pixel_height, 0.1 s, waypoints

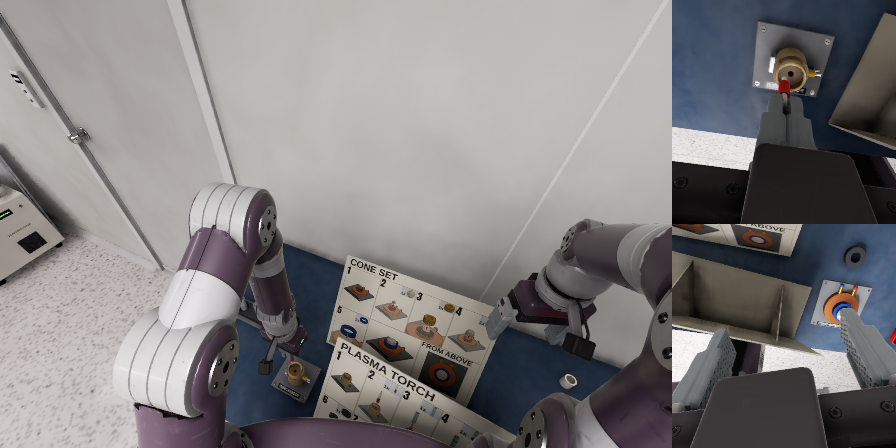R 332 507 247, 0 100 0, 100 0 -8, 94. L -119 755 316, 0 100 1, 90 0 -43, 4. Base. Camera 914, 0 70 72, 100 0 0

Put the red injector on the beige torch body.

R521331406500500500500 L290355152499500500496 B501500500
